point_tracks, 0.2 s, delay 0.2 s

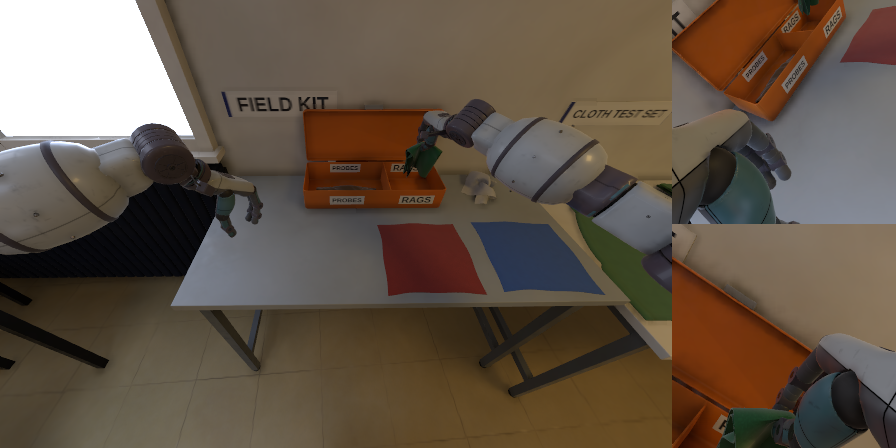R 299 -270 825, 0 35 94, -1 -94 35, 0, tips 22 51 152, 31 69 155, 6 67 152. L -249 -1 643, -7 79 61, -50 50 -70, 49, tips 22 -23 153, 30 -92 155, 6 -93 155. Base. Head 0 45. Camera 1448, 0 -71 -71
0: (436.5, 117.4, 0.712)
1: (423.0, 146.5, 0.822)
2: (422.2, 141.6, 0.828)
3: (0.022, 0.051, 0.152)
4: (0.031, 0.069, 0.155)
5: (0.006, 0.067, 0.152)
10: (233.1, 182.4, 0.569)
11: (231.0, 229.3, 0.618)
12: (251.1, 216.2, 0.667)
13: (0.022, -0.023, 0.153)
14: (0.030, -0.092, 0.155)
15: (0.006, -0.093, 0.155)
base: (0.000, 0.000, 0.000)
head: (0.001, 0.786)

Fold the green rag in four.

0: (437.0, 117.1, 0.714)
1: (423.4, 145.8, 0.824)
2: (422.6, 141.0, 0.830)
3: (0.024, 0.069, 0.144)
4: (0.029, 0.053, 0.148)
5: (0.006, 0.064, 0.151)
10: (233.1, 182.7, 0.569)
11: (231.0, 229.6, 0.618)
12: (251.2, 216.5, 0.667)
14: (0.030, -0.093, 0.155)
